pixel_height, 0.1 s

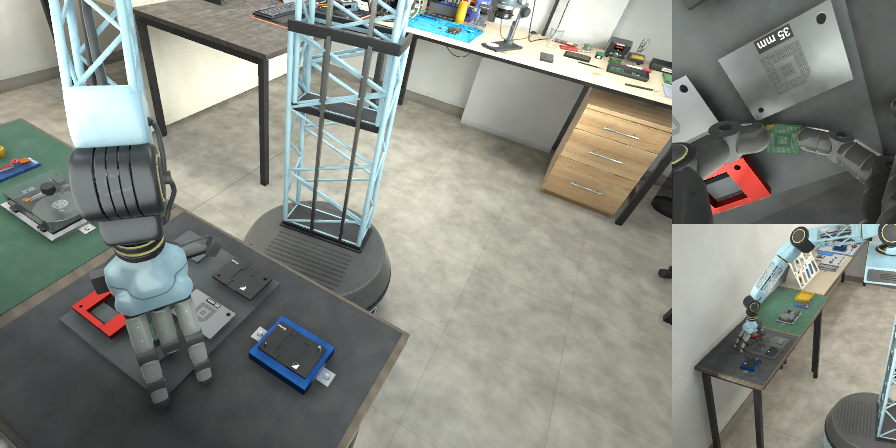R -208 559 365, 0 100 0, 50 -1 -87, 24, tips 0 -25 157, 30 106 170, 0 22 159, -30 113 166. Camera 572, 7 65 75, 99 -11 0

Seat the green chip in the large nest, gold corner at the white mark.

R164325014501500500485t500502499i500499501m500497499r500492505
